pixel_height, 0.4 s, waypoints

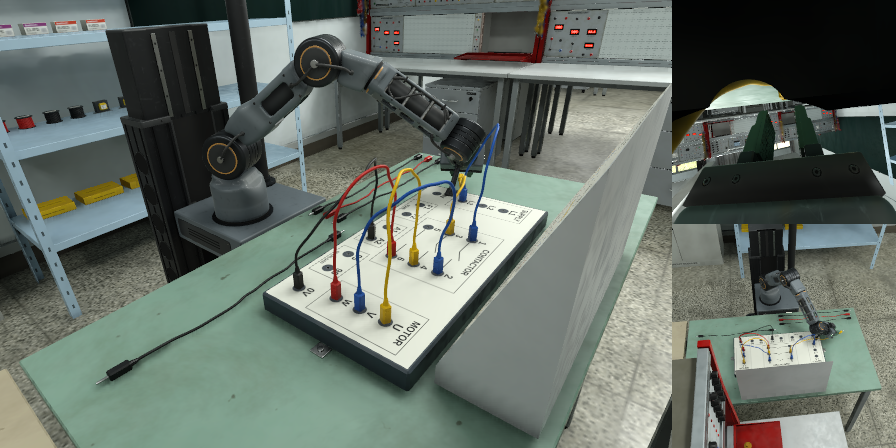R 298 381 1007, 24 62 75, -95 0 31, 28. Base. Camera 431, -2 46 89, 100 5 0

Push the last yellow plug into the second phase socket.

R461167038500501500500 B500500500
